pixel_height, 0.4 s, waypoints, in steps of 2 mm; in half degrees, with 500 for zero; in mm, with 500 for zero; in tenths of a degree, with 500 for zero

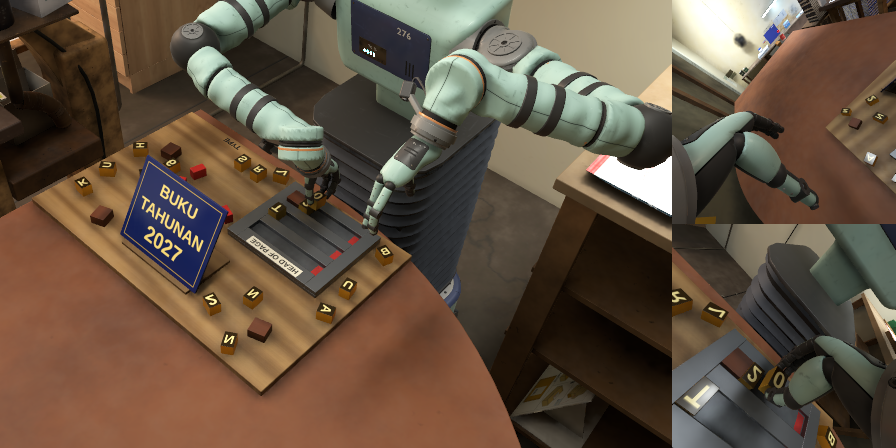R 46 951 1019, -7 99 -7, 65 10 75, 25, tips 13 20 105, 18 57 106, 4 58 105. L 139 701 736, 0 100 0, 64 0 76, 81, tips 13 10 103, 18 -89 104, 3 -90 105. Base. Camera 1771, 6 71 70, 100 -9 0

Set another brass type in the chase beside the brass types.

R318202401499500500486t501514496i500491497m500495498 L389206535500500500500 B500501500
